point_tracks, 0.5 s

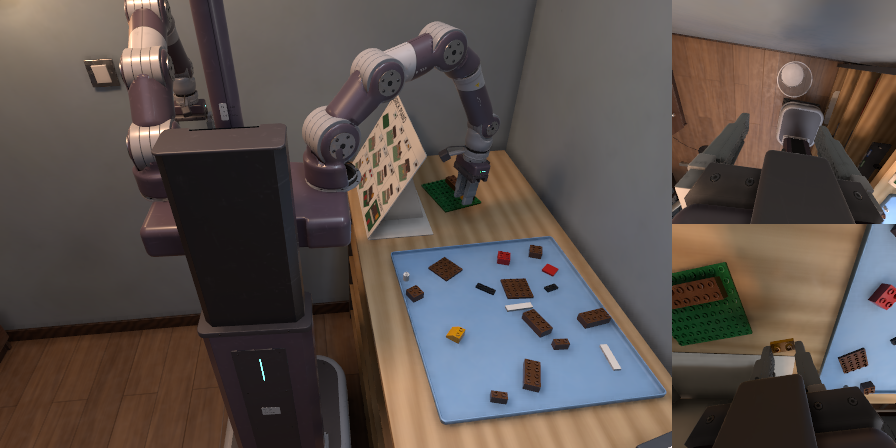R 363 -78 1353, -8 81 57, 34 56 -75, 31. L -435 -264 1483, 3 79 61, 100 -5 1, 94. Base. Camera 886, -4 -79 -62
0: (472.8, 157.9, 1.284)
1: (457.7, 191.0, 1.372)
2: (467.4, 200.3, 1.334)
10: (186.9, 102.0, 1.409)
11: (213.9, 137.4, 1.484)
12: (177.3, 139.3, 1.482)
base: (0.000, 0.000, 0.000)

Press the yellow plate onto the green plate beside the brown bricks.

0: (464.2, 139.2, 1.378)
1: (452.8, 173.3, 1.456)
2: (456.2, 176.6, 1.441)
10: (186.8, 102.1, 1.409)
11: (213.9, 137.4, 1.484)
12: (177.3, 139.3, 1.483)
